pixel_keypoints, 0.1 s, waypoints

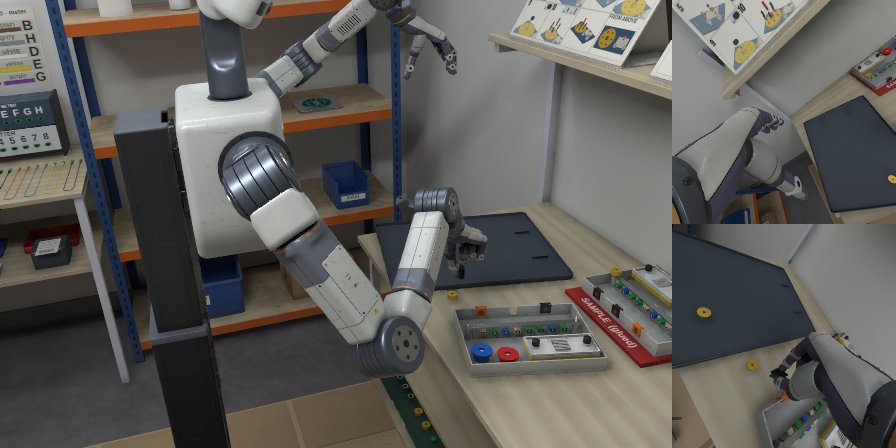R 272 99 1378, 6 90 43, 71 -34 61, 0, tips 15 37 124, 16 56 125, 7 44 64, -10 41 57, -22 41 51. L 229 -370 1518, 6 90 44, -97 15 -19, 96, tips 15 12 123, 21 -106 124, 4 -106 125, -13 -107 122, -28 -104 102. Base. Camera 814, -6 -90 -44

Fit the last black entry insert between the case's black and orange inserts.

R644497486640574487642567489t502513495i502487495m500500500r500500500l500500500 L593196501 B500500500
